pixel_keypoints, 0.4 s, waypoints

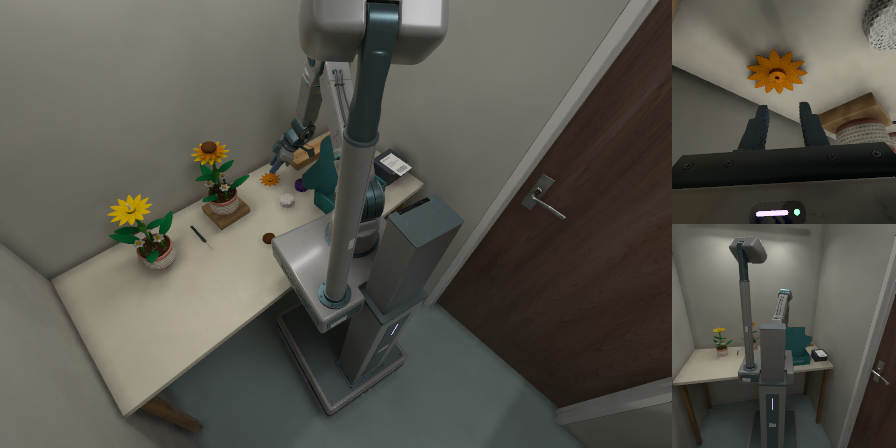R -248 -225 1328, -59 53 60, 10 79 -60, 34. Base. Camera 1019, 8 -60 -79

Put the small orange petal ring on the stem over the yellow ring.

R447400538433421536432435538 B500500500
